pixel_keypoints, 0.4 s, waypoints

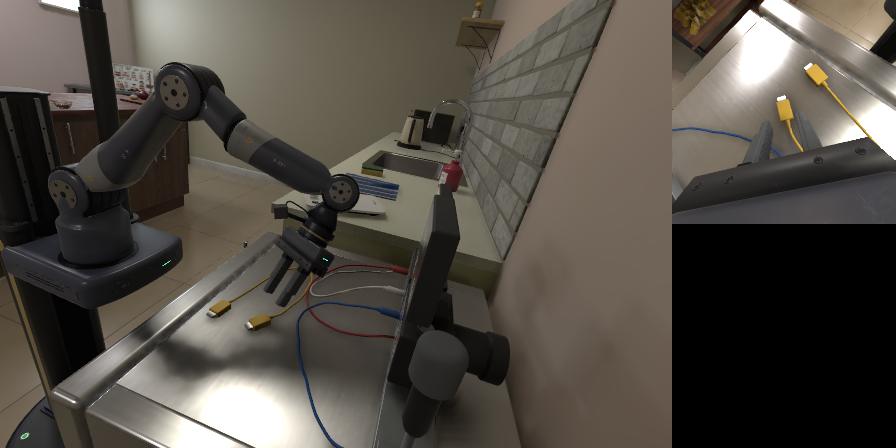R -112 131 584, -54 84 -3, -64 -39 66, 36. Base. Camera 1386, 15 -91 -40

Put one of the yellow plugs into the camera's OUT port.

R459556500433649500419623500 B500500500
